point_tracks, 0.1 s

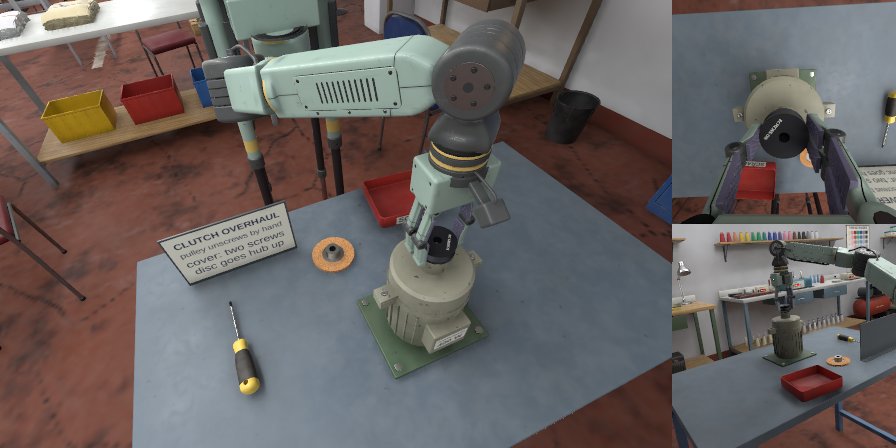R 148 25 481, 7 67 74, -94 28 -16, 55. Base. Camera 628, -8 -67 -74
0: (451.6, 176.6, 0.393)
1: (458.9, 232.9, 0.488)
2: (413.1, 247.9, 0.475)
base: (0.000, 0.000, 0.000)

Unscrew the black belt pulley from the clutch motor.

0: (452.4, 177.0, 0.393)
1: (449.2, 227.0, 0.497)
2: (423.8, 255.4, 0.465)
